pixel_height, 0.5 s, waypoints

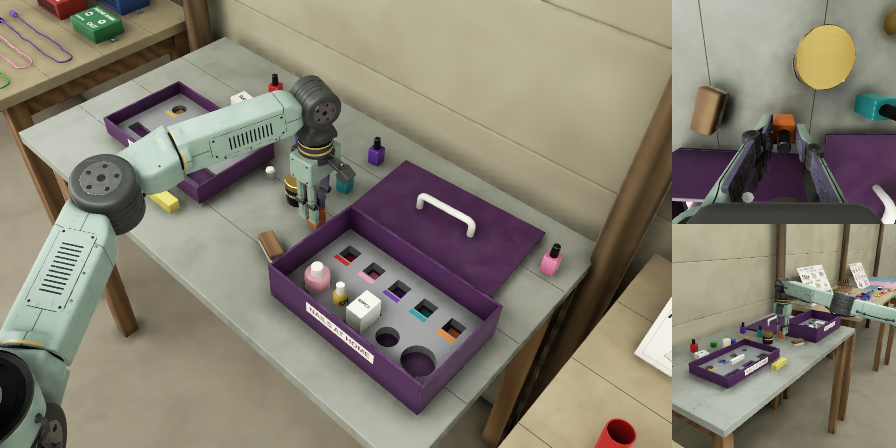R -29 859 886, 0 100 0, 65 0 76, 27. Base. Camera 914, 1 71 70, 100 -1 0

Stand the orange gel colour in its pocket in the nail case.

R330185139500500500495 B500500500
